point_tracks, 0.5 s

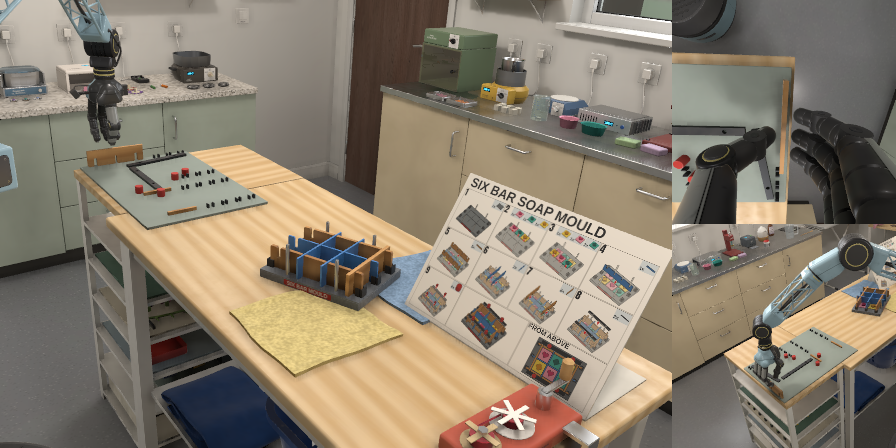R -694 -271 1967, -7 91 41, -58 -37 72, 20, tips 0 -23 176, 30 21 179, 0 20 178, -30 20 178. Camera 681, 5 -91 -40
0: (105.0, 95.5, 1.918)
1: (110.2, 136.2, 1.953)
2: (105.9, 132.6, 1.982)
3: (0.000, -0.023, 0.176)
4: (0.030, 0.021, 0.179)
5: (0.000, 0.020, 0.178)
6: (-0.030, 0.020, 0.178)

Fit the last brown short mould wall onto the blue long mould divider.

0: (105.3, 98.8, 1.921)
1: (110.6, 139.3, 1.957)
2: (106.3, 135.5, 1.986)
3: (0.000, -0.024, 0.176)
